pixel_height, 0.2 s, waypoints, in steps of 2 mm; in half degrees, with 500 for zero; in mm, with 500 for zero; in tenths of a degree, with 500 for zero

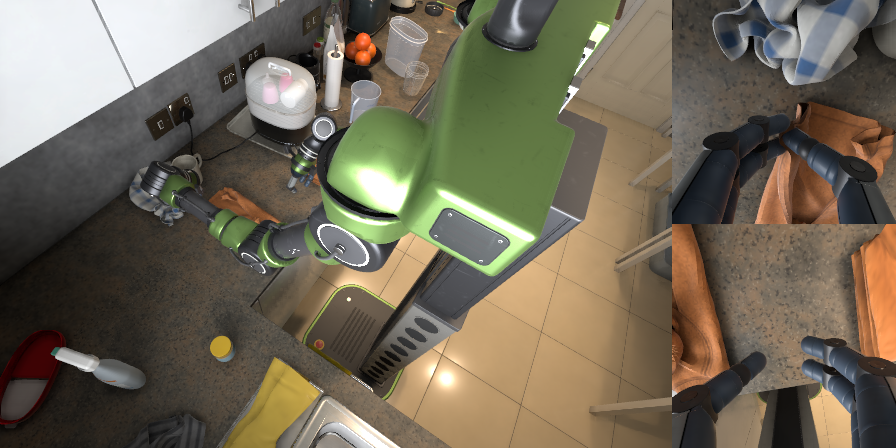R -45 881 709, -11 99 7, 62 1 78, 30, tips 0 -24 146, 12 23 147, -12 23 147. L -378 925 632, -6 100 3, 37 -1 93, 0, tips 0 7 145, 12 -4 147, -12 -3 146. Base. Camera 1903, 7 84 54, 100 -9 0

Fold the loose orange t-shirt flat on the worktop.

R299184511500500500499t500500500i500500500m500500500 L198204487500505500500t500472483i500523487m500521488 B500500500
